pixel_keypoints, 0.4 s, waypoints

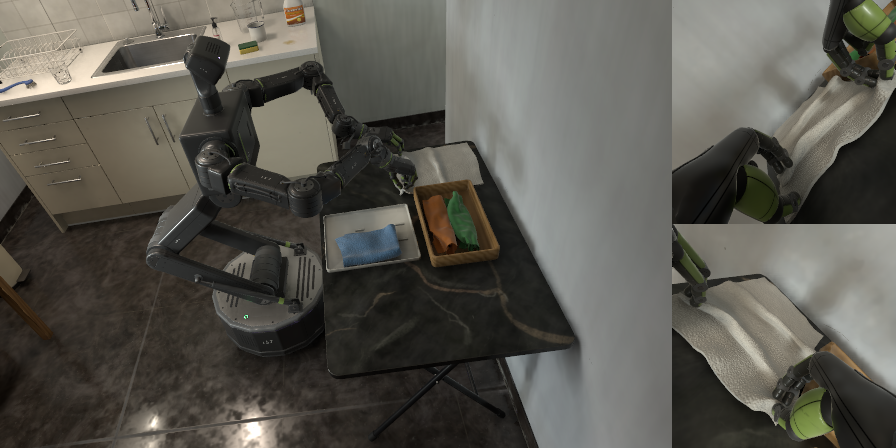R 229 -131 1605, 15 73 66, 96 -26 8, 3, tips 16 39 123, 24 57 125, 6 57 124, -10 43 56, -22 41 51. L 216 -260 1754, 58 60 55, -80 29 53, 29, tips 15 -24 125, 24 -69 125, 6 -69 125, -10 -40 66, -22 -39 60. Base. Camera 1029, -15 -73 -66

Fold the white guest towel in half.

R562399500562443500565441500t500510496i499495498m500496498r500500500l501500500 L534363504548400503560389498t500503500i500500499m500500500r499500500l500500500 B500500500
